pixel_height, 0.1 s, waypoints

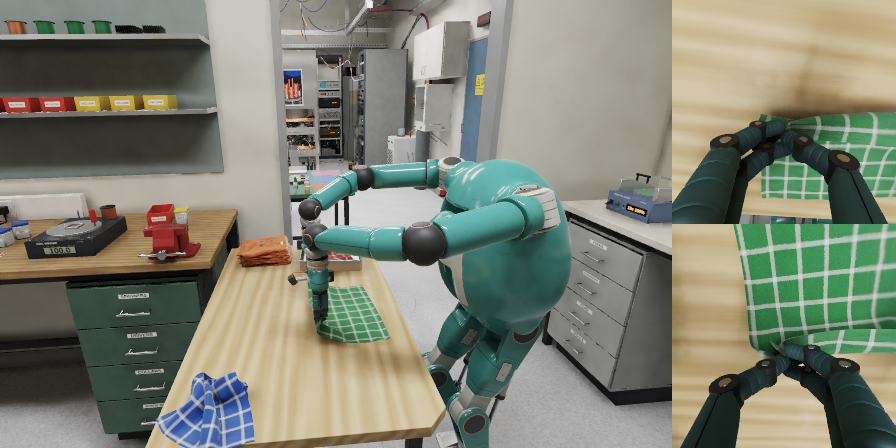R -90 581 1175, 0 100 0, 15 0 -99, 0, tips 0 -3 141, 12 9 145, -12 5 144. L -55 586 942, 0 100 1, -14 -1 99, 0, tips 0 5 142, 12 -7 144, -12 3 140. Base. Camera 668, -1 32 95, 100 2 0

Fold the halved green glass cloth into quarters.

R312274089500500500500t500520488i500478489m500482490 L320312084500500500500t500477484i500520490m500509495 B549500501
